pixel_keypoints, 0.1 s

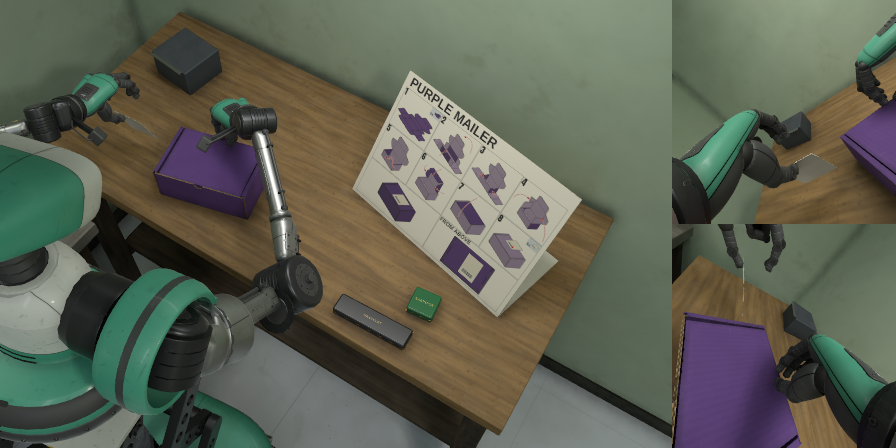R -235 -185 1557, -9 42 90, -53 -79 31, 6, tips 15 37 124, 21 58 126, 4 57 125, -12 58 122, -28 60 109. L -442 -250 1525, 23 13 96, -40 91 -3, 40, tips 15 -19 125, 24 -74 125, 6 -74 125, -10 -41 66, -21 -39 59. Base. Camera 2103, 0 -54 -84

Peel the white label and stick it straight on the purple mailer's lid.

R390324501397379500389362501t494492502i500500500m500500500r500500500l500501500 L261293495288336495297301495t500495499i500502500m500502499r500501499l500500500 B500500500
